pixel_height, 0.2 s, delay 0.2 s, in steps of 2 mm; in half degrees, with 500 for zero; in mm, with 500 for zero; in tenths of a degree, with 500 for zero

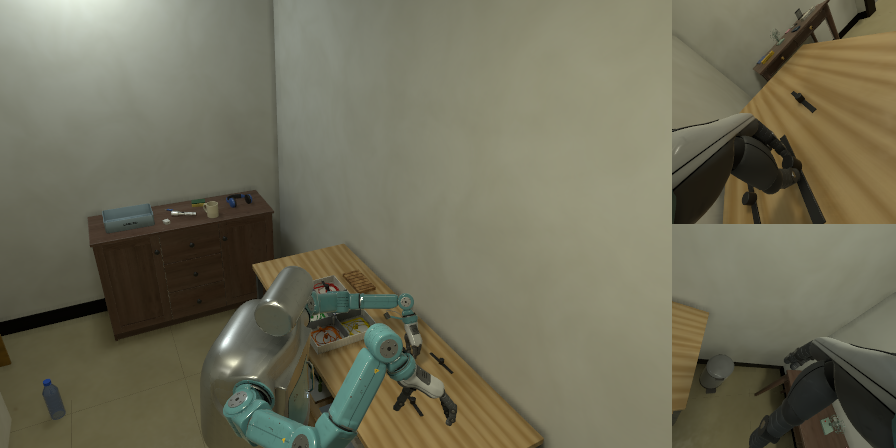R 224 867 751, 0 100 0, 98 0 -22, 96, tips 15 -12 123, 21 106 124, 4 106 125. L 346 1345 1447, 0 100 0, -39 0 92, 6, tips 15 -32 124, 16 -63 125, 7 -44 63. Base. Camera 1406, 1 46 89, 100 -3 0

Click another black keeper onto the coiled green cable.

R422410269 L395341044500492500494t502482494i502518494m500500500 B500500500
